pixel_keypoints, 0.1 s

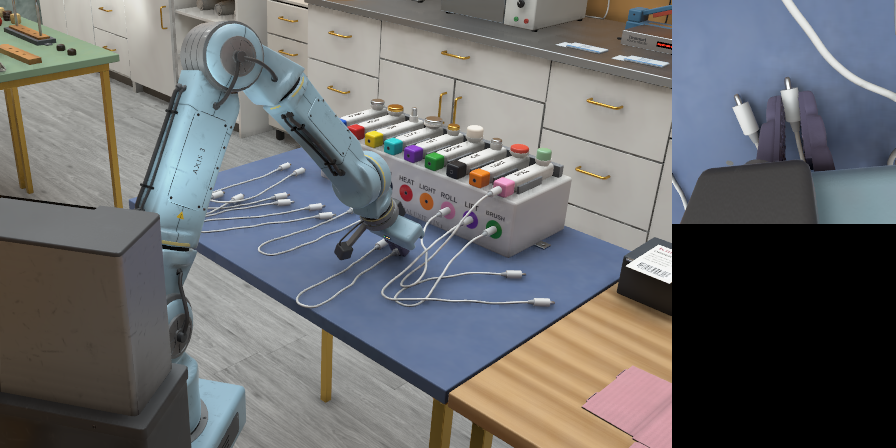R 112 41 1494, 36 61 71, 69 33 -64, 12. Camera 706, 2 -90 -44

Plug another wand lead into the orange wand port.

R538467498556524495563529500
